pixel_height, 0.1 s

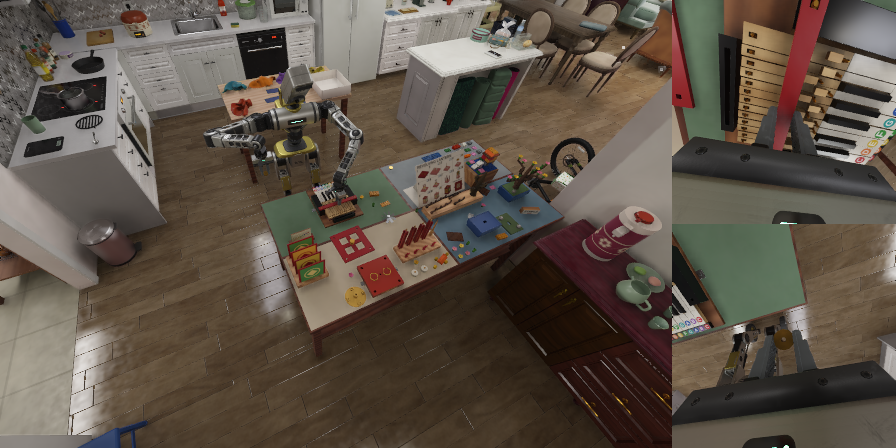R -378 1126 1208, 0 100 0, -94 0 -35, 25. L 50 1327 1168, 1 100 0, -42 0 91, 20. Base. Camera 1407, 2 80 60, 100 -3 0

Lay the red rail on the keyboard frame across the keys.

R264171282500500500476 L337201081500500500480 B500500500
